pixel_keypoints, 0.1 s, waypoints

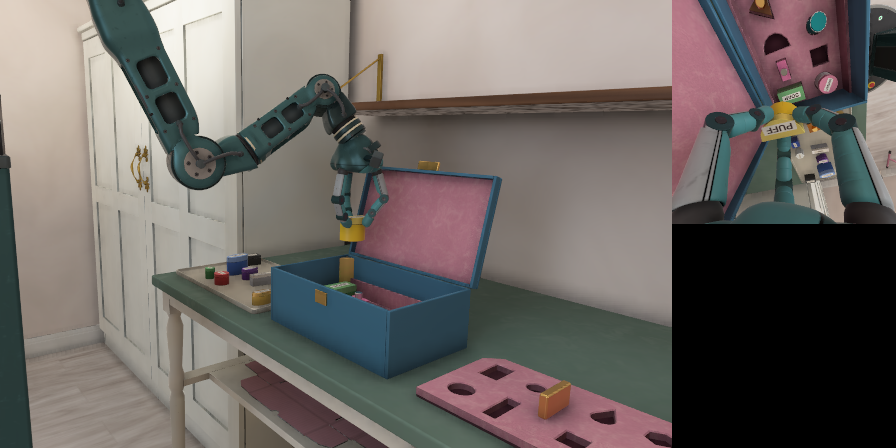R 35 -9 1002, -3 98 17, -99 -6 16, 28, tips 0 -23 152, 18 10 152, -20 12 152. Base. Camera 349, 2 -99 -17

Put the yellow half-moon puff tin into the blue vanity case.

R526412480533508481516506478t500507497i490495496m511494495 B500500500
